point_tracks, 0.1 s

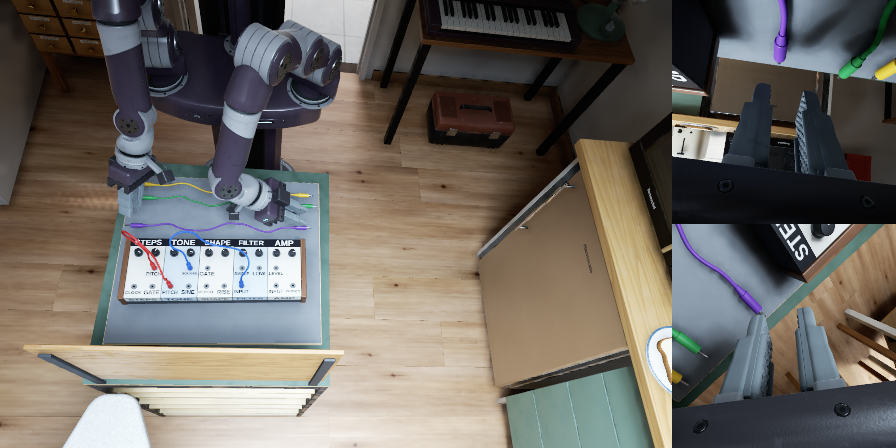R -454 -39 1072, -30 75 59, -28 52 -80, 22. L -86 -19 1168, 64 32 70, 0 -91 41, 22. Base. Camera 1111, 14 -43 -89
0: (132.0, 160.6, 1.001)
1: (135.1, 200.8, 1.089)
2: (123.2, 210.2, 1.056)
10: (261.8, 197.3, 1.084)
11: (299.5, 207.2, 1.176)
12: (298.9, 223.1, 1.159)
base: (0.000, 0.000, 0.000)

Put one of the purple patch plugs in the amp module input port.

0: (132.0, 160.6, 1.001)
1: (135.1, 200.8, 1.089)
2: (123.2, 210.3, 1.056)
10: (261.8, 197.2, 1.084)
11: (299.5, 207.2, 1.176)
12: (298.8, 223.0, 1.159)
